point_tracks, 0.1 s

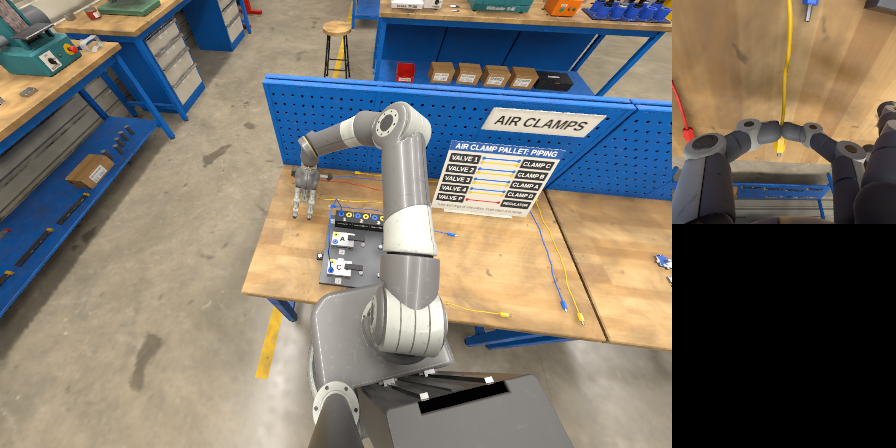R -142 -125 1063, -20 55 81, -2 83 -56, 0, tips 0 -14 158, 30 115 165, 0 6 161, -30 116 164. Base. Camera 895, 0 -52 -85
0: (306.3, 176.6, 0.966)
1: (303.9, 193.7, 1.069)
2: (303.4, 197.1, 1.058)
3: (0.000, -0.014, 0.158)
4: (0.030, 0.115, 0.165)
5: (0.000, 0.006, 0.161)
6: (-0.030, 0.116, 0.164)
base: (0.000, 0.000, 0.000)

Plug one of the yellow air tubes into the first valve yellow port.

0: (306.1, 175.9, 0.962)
1: (303.7, 193.1, 1.065)
2: (303.2, 196.5, 1.054)
3: (0.000, -0.011, 0.157)
4: (0.030, 0.115, 0.164)
5: (0.000, 0.000, 0.158)
6: (-0.030, 0.115, 0.165)
